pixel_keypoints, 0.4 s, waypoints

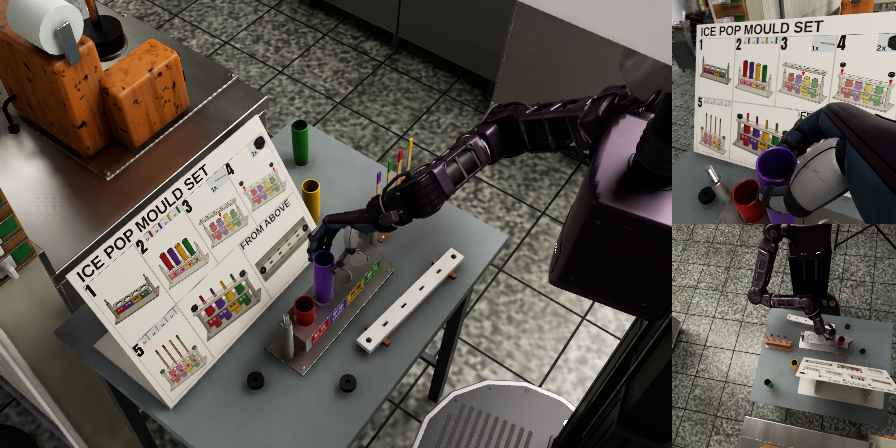R -20 63 1243, -42 89 20, -82 -46 34, 30, tips 13 17 104, 18 60 105, 4 60 106, -10 54 103, -24 55 92. Base. Camera 1220, 1 -60 -80

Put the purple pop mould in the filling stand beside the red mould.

R515478518494577525478562520t501509499i500495499m500496499r500500500l500500500 B500500500
